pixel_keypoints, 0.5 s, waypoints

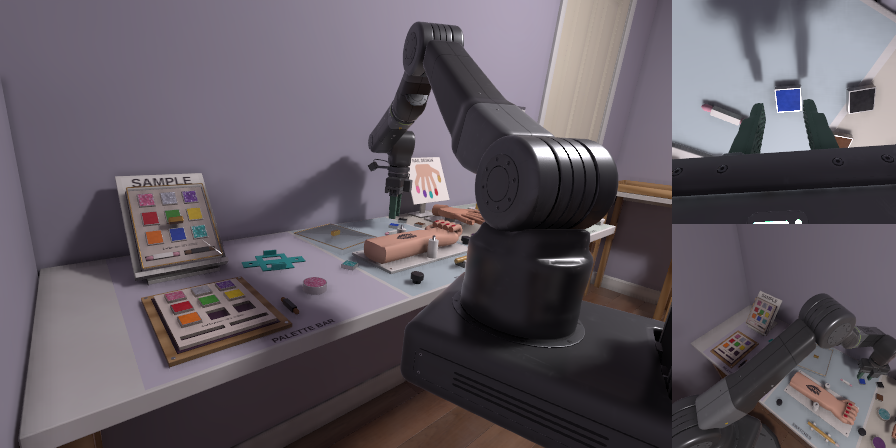R 188 -33 1159, -5 96 26, 40 -22 89, 38. Base. Camera 318, 5 -96 -27

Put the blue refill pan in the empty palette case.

R560442509555500509559494509 B500500500
